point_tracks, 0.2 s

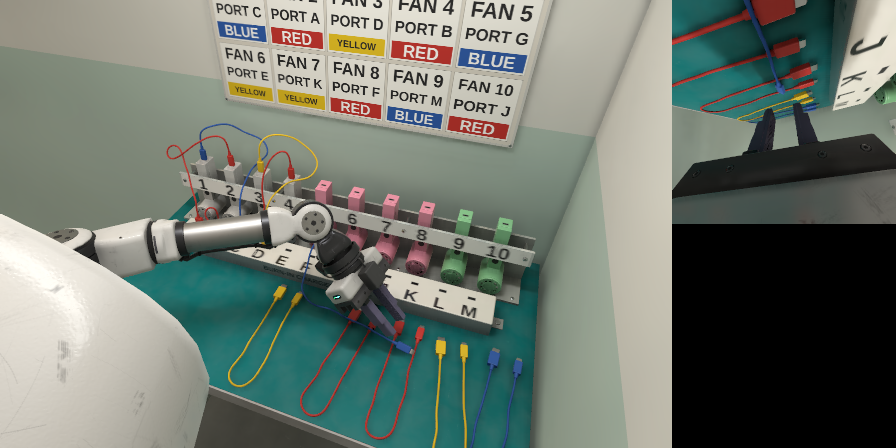R 96 167 770, 61 77 18, 53 -57 63, 27. Base. Camera 691, -1 -76 -65
0: (348.9, 267.5, 0.748)
1: (385.1, 330.1, 0.755)
2: (397.3, 310.9, 0.785)
base: (0.000, 0.000, 0.000)

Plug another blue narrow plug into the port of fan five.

0: (355.6, 274.4, 0.763)
1: (390.3, 336.6, 0.766)
2: (400.6, 321.0, 0.794)
